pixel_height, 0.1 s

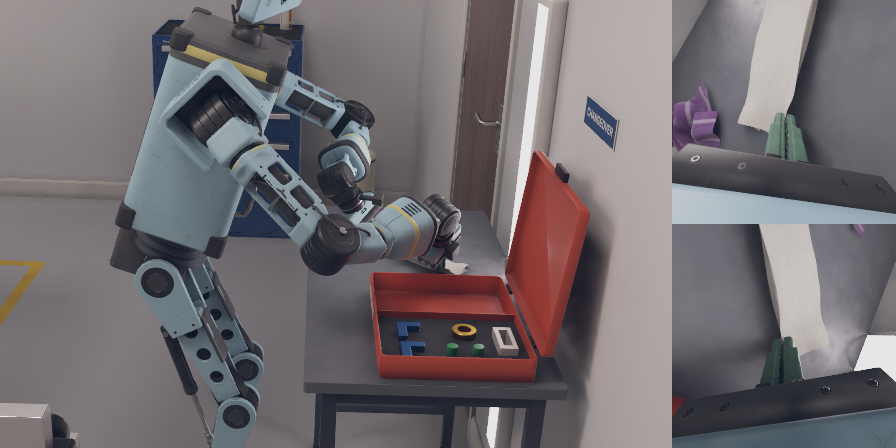R 280 855 1955, 13 82 56, 59 -52 62, 2. L 145 855 2092, 56 81 16, -59 53 -61, 2. Base. Camera 887, 1 36 93, 100 -4 0

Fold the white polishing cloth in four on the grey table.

R438264032500500500528 L379240031500500500528 B500500500
